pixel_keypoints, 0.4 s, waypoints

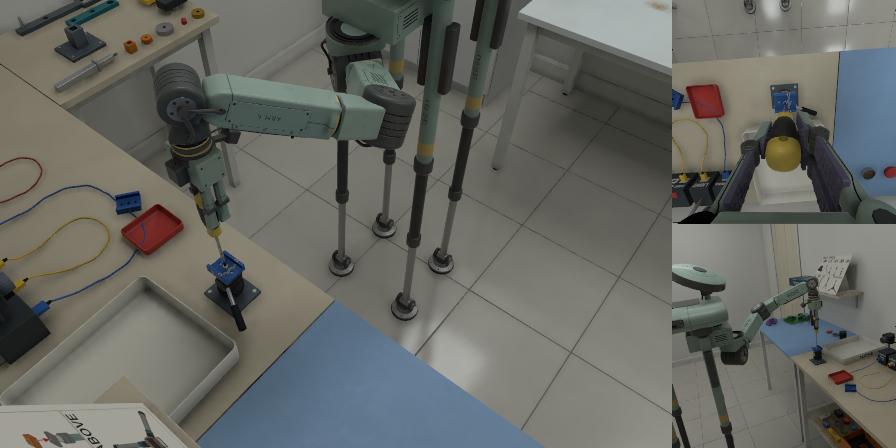R -221 -25 1025, 1 65 76, 72 52 -46, 31. Base. Camera 1025, -1 -65 -76

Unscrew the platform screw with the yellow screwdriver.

R360406500368481489380479512 B500500500
